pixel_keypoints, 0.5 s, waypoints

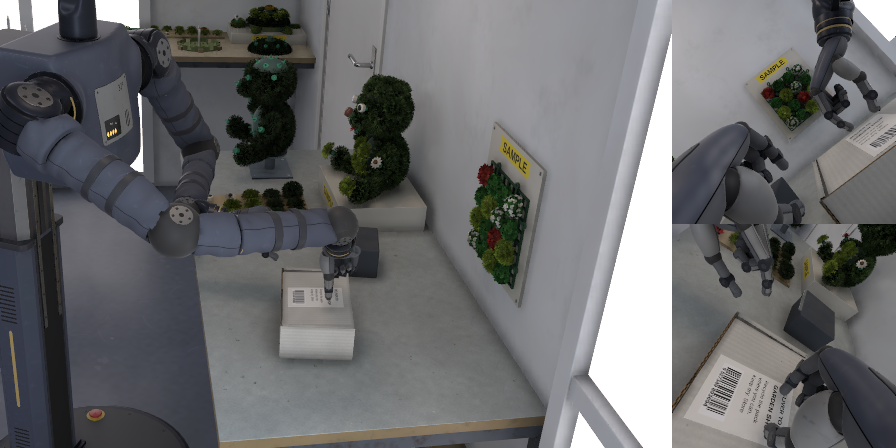R -13 129 1831, -7 89 44, 9 -44 89, 20, tips 15 22 124, 15 72 125, 6 44 75, -10 40 66, -21 39 59. L -118 53 1939, 68 66 32, -73 58 37, 22, tips 15 -21 125, 15 -73 126, 6 -43 75, -10 -40 66, -22 -40 59. Base. Camera 1038, 7 -89 -45

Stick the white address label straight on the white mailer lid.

R493529504489611506490599503t500500500i500500500m500500500r500500500l500500500 L418454528439524528456511529t500502500i500498500m500500500r500500500l500500500 B500500500
